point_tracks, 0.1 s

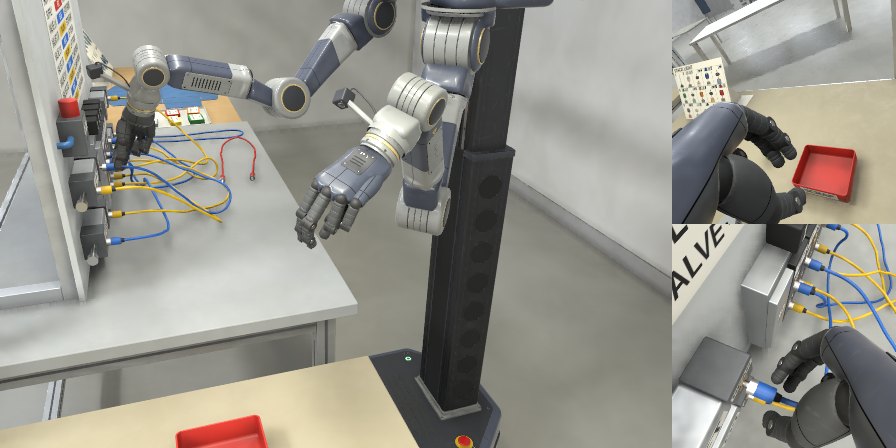R -474 -132 1285, -28 96 5, -30 -13 94, 25, tips 15 27 124, 23 67 125, 6 67 125, -10 41 66, -22 39 59. L -27 13 841, -33 85 41, 55 -17 82, 27, tips 15 -26 124, 23 -68 125, 6 -68 126, -10 -41 66, -22 -39 60. Base. Camera 1492, 1 -89 -45
0: (132.2, 109.2, 1.279)
1: (117.2, 162.8, 1.264)
2: (118.2, 162.0, 1.306)
3: (0.015, 0.027, 0.124)
4: (0.023, 0.067, 0.125)
5: (0.006, 0.067, 0.125)
6: (-0.010, 0.041, 0.066)
7: (-0.022, 0.039, 0.059)
10: (345.0, 157.0, 0.793)
11: (325.6, 229.1, 0.861)
12: (306.6, 235.3, 0.822)
13: (0.015, -0.026, 0.124)
14: (0.023, -0.068, 0.125)
15: (0.006, -0.068, 0.126)
16: (-0.010, -0.041, 0.066)
17: (-0.022, -0.039, 0.060)
base: (0.000, 0.000, 0.000)

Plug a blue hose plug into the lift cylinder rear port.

0: (134.1, 110.0, 1.281)
1: (118.4, 163.4, 1.265)
2: (119.4, 162.6, 1.307)
6: (-0.010, 0.041, 0.065)
7: (-0.021, 0.039, 0.059)
10: (344.8, 157.0, 0.793)
11: (325.5, 229.2, 0.861)
12: (306.4, 235.4, 0.822)
